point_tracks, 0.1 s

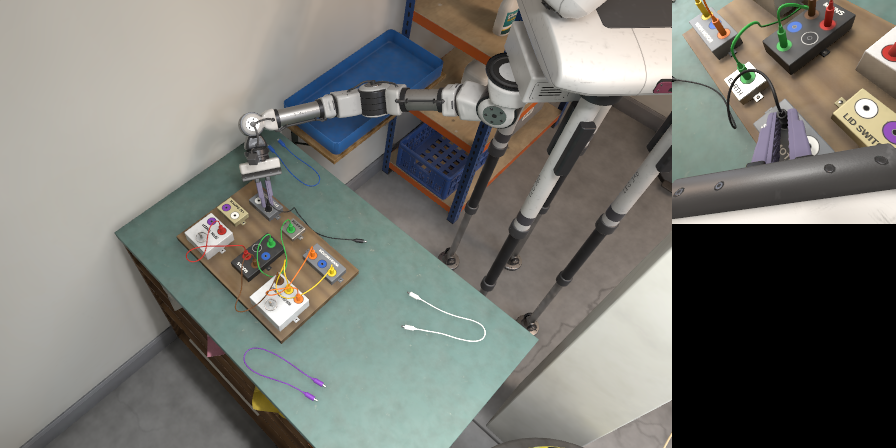R -197 -62 1604, 18 97 19, -96 21 -18, 11. Base. Camera 1385, 2 -54 -84
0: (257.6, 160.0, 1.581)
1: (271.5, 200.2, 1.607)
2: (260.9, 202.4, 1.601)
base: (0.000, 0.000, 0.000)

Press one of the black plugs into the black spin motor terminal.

0: (257.7, 163.6, 1.592)
1: (269.8, 203.6, 1.620)
2: (262.9, 205.1, 1.617)
